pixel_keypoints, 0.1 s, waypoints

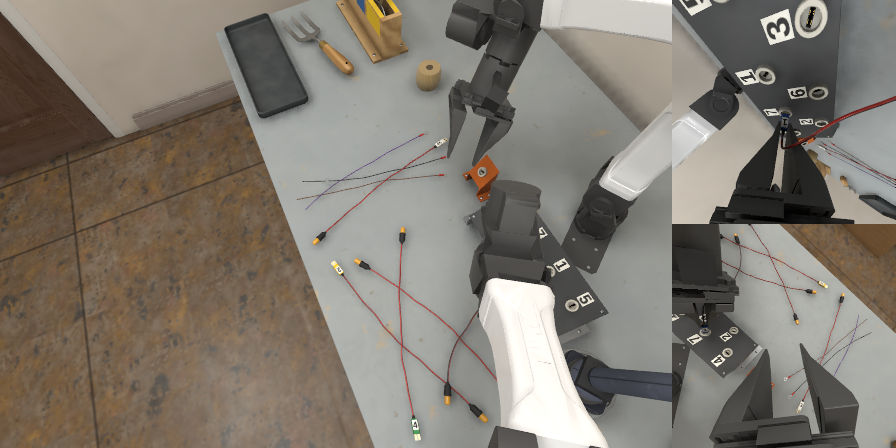R 204 -111 664, -26 78 57, -95 -31 -1, 40. L 313 29 689, 51 -31 80, -82 9 56, 10. Camera 746, -9 -44 -89

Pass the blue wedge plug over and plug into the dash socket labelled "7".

R661287501643404500608388501 L675568505679527503695525507
